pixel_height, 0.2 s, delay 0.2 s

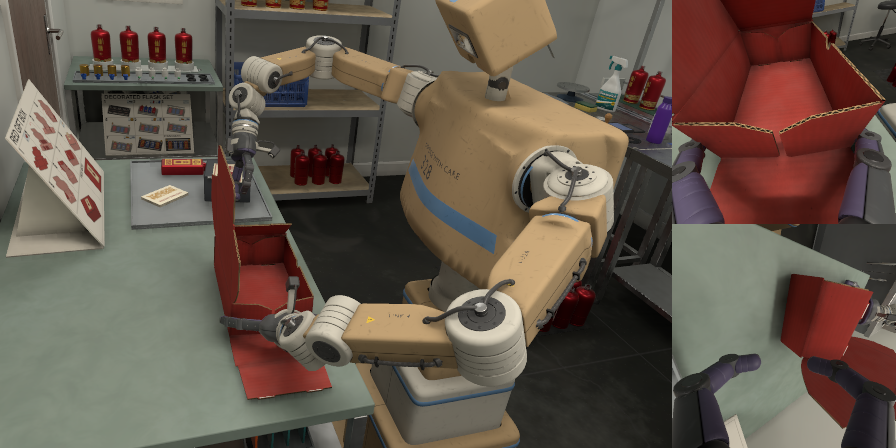R -162 563 1136, 4 75 -66, 35 -63 -69, 48, tips 0 -32 130, 0 32 131. L -55 660 835, -29 50 82, 95 10 28, 126, tips 0 81 141, 0 -89 136. Base. Camera 685, 5 47 88, 100 -10 0

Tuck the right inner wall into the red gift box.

R233213066500500500499t500500500i500500500 L271318024500500500500t500486506i500520509 B500500500
